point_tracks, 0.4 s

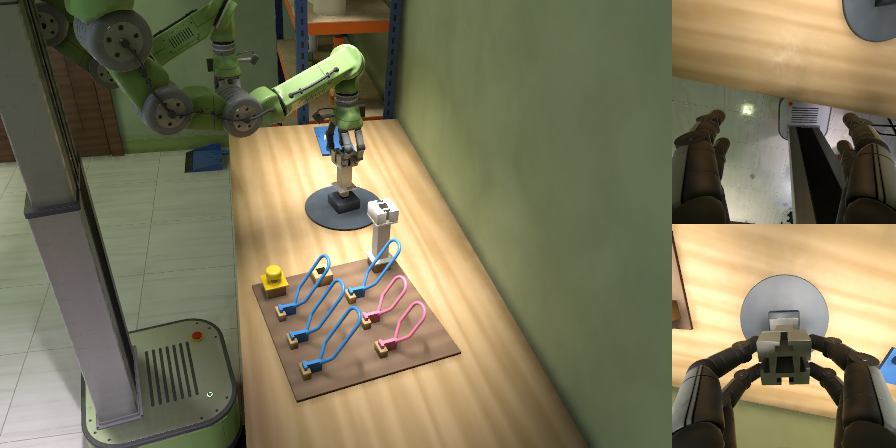R 23 -183 1560, -2 81 58, -45 -53 72, 47, tips 18 -31 146, 18 32 146, -18 32 146, -18 -31 146. L -296 -331 1632, -1 81 58, 33 56 -76, 126, tips 18 74 147, 18 -74 147, -18 -74 147, -18 74 147. Base. Camera 1737, 1 -81 -59
0: (344.9, 112.5, 1.490)
1: (349.6, 159.8, 1.536)
2: (338.0, 148.7, 1.584)
3: (0.018, -0.031, 0.146)
4: (0.018, 0.032, 0.146)
5: (-0.018, 0.032, 0.146)
6: (-0.018, -0.031, 0.146)
10: (224.5, 62.0, 1.562)
11: (234.0, 114.8, 1.576)
12: (223.6, 93.7, 1.688)
13: (0.018, 0.074, 0.147)
14: (0.018, -0.074, 0.147)
15: (-0.018, -0.074, 0.147)
16: (-0.018, 0.074, 0.147)
base: (0.000, 0.000, 0.000)

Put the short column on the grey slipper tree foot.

0: (344.7, 117.0, 1.498)
1: (348.0, 162.7, 1.548)
2: (339.1, 154.0, 1.586)
3: (0.018, -0.001, 0.134)
4: (0.018, -0.012, 0.127)
5: (-0.018, -0.011, 0.127)
6: (-0.018, 0.011, 0.127)
10: (224.5, 62.0, 1.562)
11: (233.9, 114.8, 1.576)
12: (223.6, 93.7, 1.687)
